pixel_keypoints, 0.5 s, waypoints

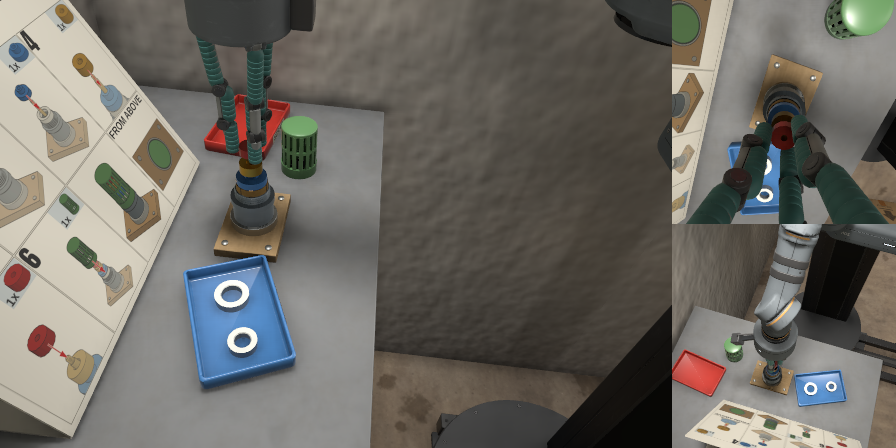R -101 -95 579, -7 71 70, 55 -56 62, 23. Base. Camera 485, 7 -71 -70

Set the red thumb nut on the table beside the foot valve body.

R414192472410357483430340470 B500500500
